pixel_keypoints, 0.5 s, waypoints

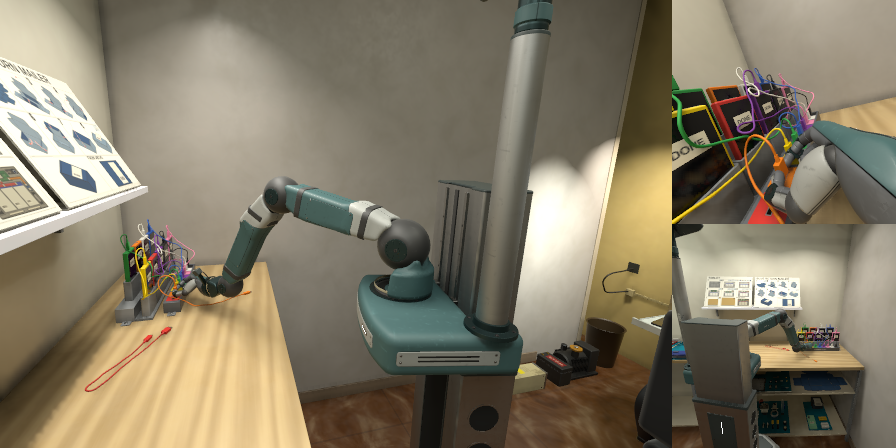R -542 228 1097, -90 44 -7, -23 -34 91, 4, tips 21 33 107, 18 59 108, 6 45 63. Base. Camera 501, 3 -98 -20

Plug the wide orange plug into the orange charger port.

R370579502337606505338602497t500524485i505480486m500499500 B500500500
